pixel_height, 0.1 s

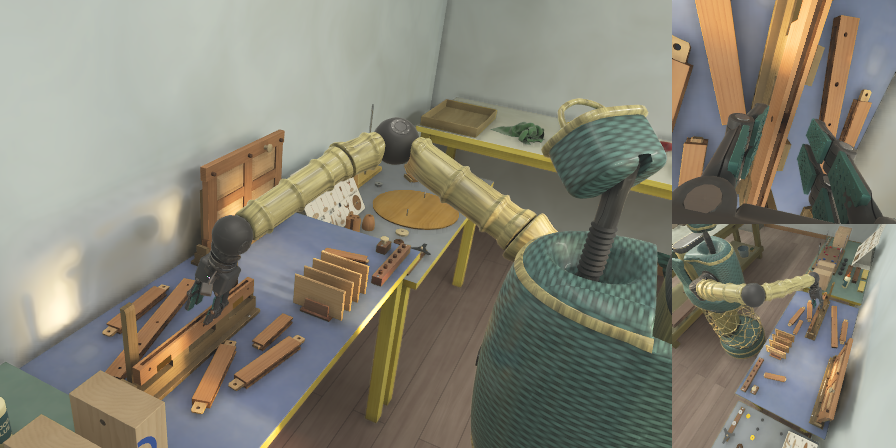R -238 844 1153, -30 94 15, -83 -34 44, 44. Base. Camera 995, 4 46 89, 100 -8 0

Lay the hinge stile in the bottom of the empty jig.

R201304154492499483500 B500500500
